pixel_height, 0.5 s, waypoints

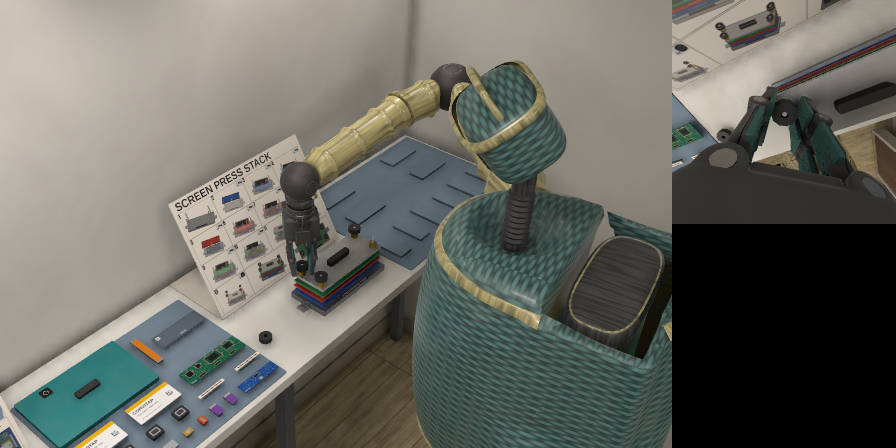R -70 1204 1476, 0 100 -1, 99 0 16, 28. Base. Camera 1306, 1 59 81, 100 -1 0

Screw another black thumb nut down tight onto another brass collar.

R300262102501516500512 B500500500
